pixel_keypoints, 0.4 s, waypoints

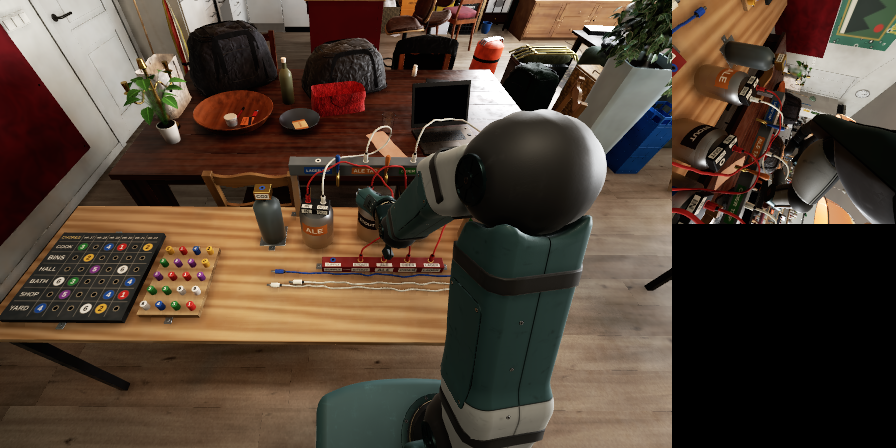R 121 -69 816, 46 -19 87, -82 -47 33, 15, tips 17 26 106, 17 68 108, 6 43 74. Base. Camera 949, 0 -65 -76

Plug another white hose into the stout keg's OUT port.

R551505515571509511561497514i500500500m500500500
